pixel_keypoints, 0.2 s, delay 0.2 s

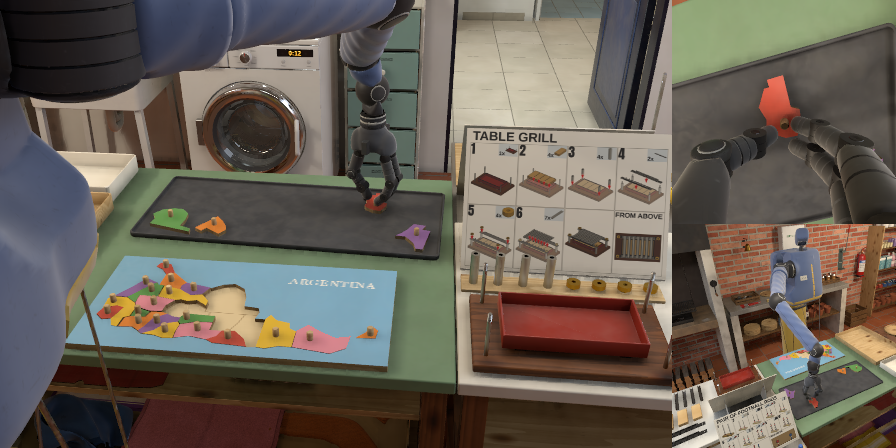R 93 -74 1752, 4 87 49, 88 20 -43, 14, tips 0 -19 176, 15 18 178, -15 17 178. Base. Camera 1670, -2 -86 -50

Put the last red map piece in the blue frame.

R536392503530458504545462502t500499500i500500500
